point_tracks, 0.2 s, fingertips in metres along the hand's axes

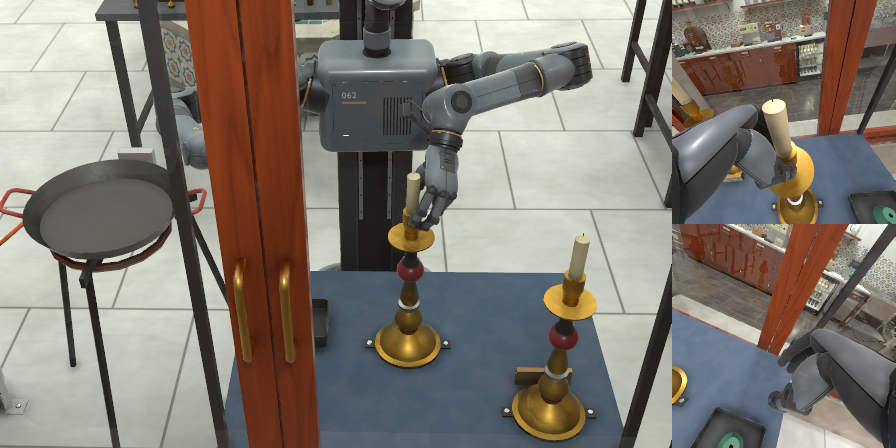R -134 68 1624, 28 78 56, -10 60 -79, 40, tips 17 18 124, 26 75 125, 6 75 125, -13 41 67. L 145 -18 1583, -43 77 47, -22 -60 77, 27, tips 16 -26 123, 26 -69 125, 6 -71 124, -13 -40 59. Base. Camera 1314, -3 -79 -61
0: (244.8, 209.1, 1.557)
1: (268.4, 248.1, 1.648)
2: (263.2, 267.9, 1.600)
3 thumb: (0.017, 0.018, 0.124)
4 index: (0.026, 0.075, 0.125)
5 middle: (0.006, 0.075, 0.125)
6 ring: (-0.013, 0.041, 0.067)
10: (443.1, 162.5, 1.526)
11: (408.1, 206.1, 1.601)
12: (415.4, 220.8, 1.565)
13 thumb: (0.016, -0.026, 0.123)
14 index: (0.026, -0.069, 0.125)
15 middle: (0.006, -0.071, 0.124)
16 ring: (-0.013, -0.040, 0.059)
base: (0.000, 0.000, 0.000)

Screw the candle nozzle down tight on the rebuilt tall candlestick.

0: (244.1, 209.4, 1.557)
1: (267.9, 248.3, 1.648)
2: (262.5, 268.2, 1.601)
4 index: (0.026, 0.076, 0.125)
5 middle: (0.006, 0.076, 0.125)
6 ring: (-0.013, 0.041, 0.066)
10: (444.0, 169.5, 1.509)
11: (411.9, 208.6, 1.595)
12: (410.4, 219.1, 1.570)
13 thumb: (0.020, -0.057, 0.111)
14 index: (0.025, -0.052, 0.120)
15 middle: (0.006, -0.054, 0.118)
16 ring: (-0.013, -0.041, 0.058)
